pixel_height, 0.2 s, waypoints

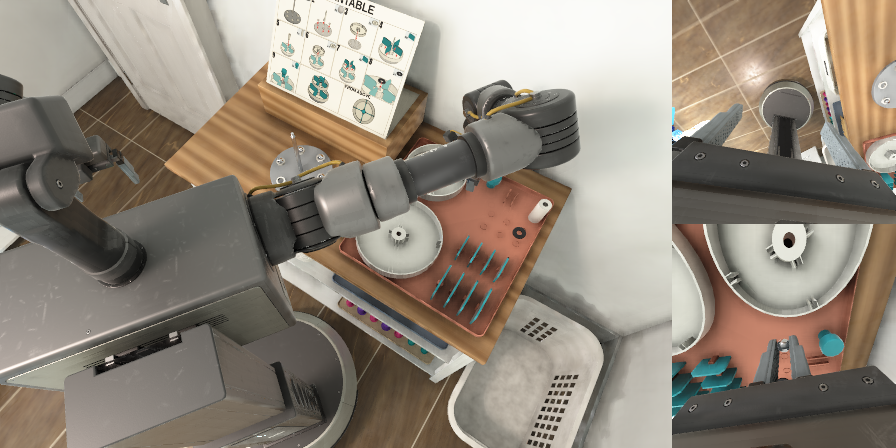R 308 922 578, 10 99 -5, 49 -1 87, 15. L -530 692 455, 0 100 0, 94 0 35, 110. Base. Camera 1003, -5 89 45, 100 6 0

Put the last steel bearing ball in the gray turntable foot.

R451180085501493504485 L105185312 B500500500
